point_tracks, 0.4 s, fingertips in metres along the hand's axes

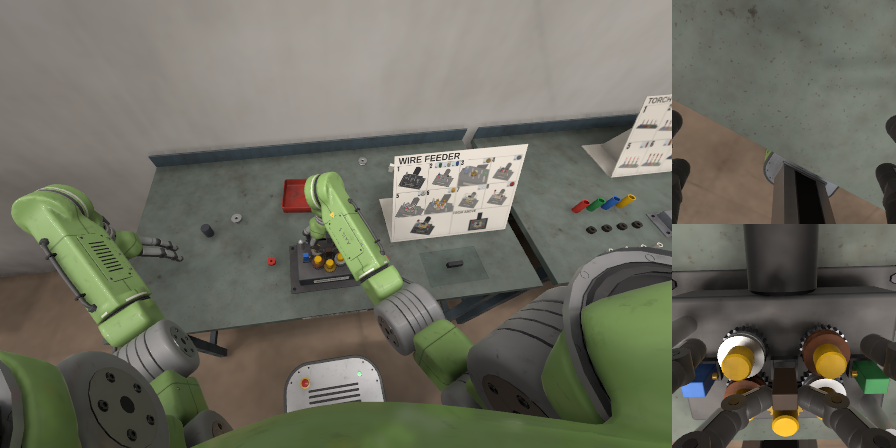R -25 61 802, 0 53 85, 99 -11 7, 99, tips 18 -58 147, 18 58 147, -18 15 145, -18 -14 145. L -473 112 660, 0 53 85, 80 -51 32, 126, tips 18 74 147, 18 -74 147, -18 -74 147, -18 74 147. Base. Head -8 58. Camera 825, 0 -53 -85
0: (325.9, 222.0, 0.701)
1: (307.2, 245.3, 0.798)
2: (346.4, 240.9, 0.807)
3 thumb: (0.018, -0.058, 0.147)
4 index: (0.018, 0.058, 0.147)
5 middle: (-0.018, 0.015, 0.145)
6 ring: (-0.018, -0.014, 0.145)
10: (110.8, 246.1, 0.558)
11: (174.4, 252.0, 0.683)
12: (114.2, 285.3, 0.636)
13 thumb: (0.018, 0.074, 0.147)
14 index: (0.018, -0.074, 0.147)
15 middle: (-0.018, -0.074, 0.147)
16 ring: (-0.018, 0.074, 0.147)
base: (0.000, 0.000, 0.000)
head: (-0.141, 1.012)

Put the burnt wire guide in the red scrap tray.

0: (325.8, 220.9, 0.696)
1: (307.1, 244.5, 0.793)
2: (346.5, 240.0, 0.802)
4 index: (0.018, 0.057, 0.147)
5 middle: (-0.018, 0.003, 0.140)
6 ring: (-0.018, -0.003, 0.141)
head: (-0.143, 1.009)
